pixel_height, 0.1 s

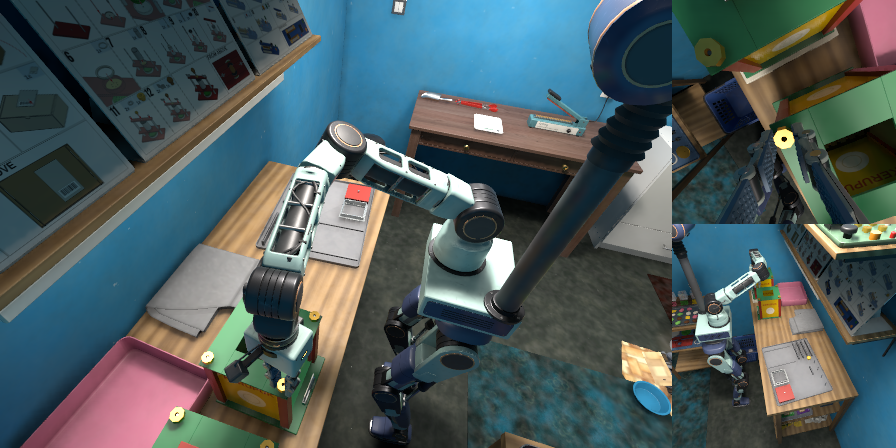R -55 679 273, 0 100 -2, -88 1 47, 22. Base. Camera 928, 5 68 73, 100 -7 0

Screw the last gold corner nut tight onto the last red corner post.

R282380249500500499488 B500500500
